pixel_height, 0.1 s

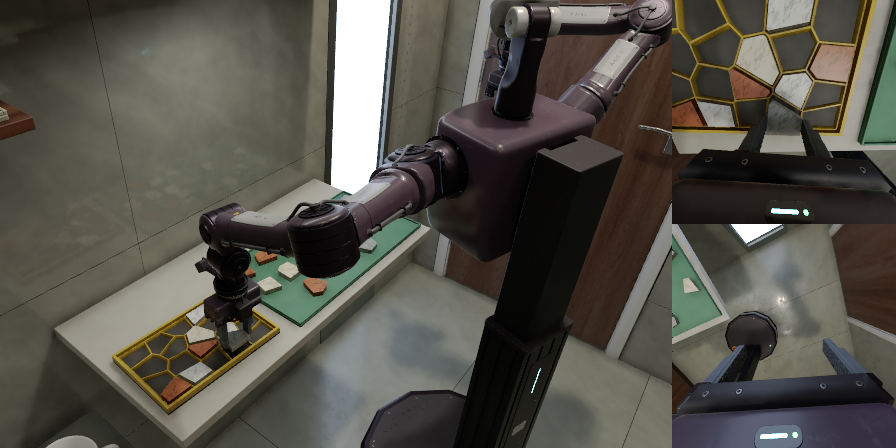R 489 594 1458, 0 100 0, 83 0 56, 110. L -184 859 831, 0 100 0, 70 0 71, 49. Base. Camera 908, 2 56 83, 100 -3 0

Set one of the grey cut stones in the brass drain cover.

R500112313500500500500 L235336042500500500492 B500500500
